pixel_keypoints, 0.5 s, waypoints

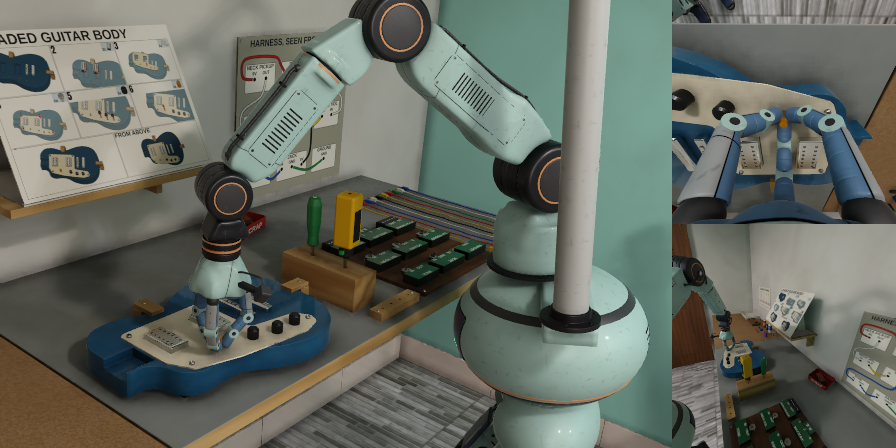R -187 186 1208, -8 94 34, -93 6 -37, 6, tips 0 -11 145, 8 5 145, -10 6 145. Base. Camera 626, 7 -94 -34

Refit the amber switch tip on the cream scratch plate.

R384572500388673499377675501t500501500i499500500m501500500 B499500500
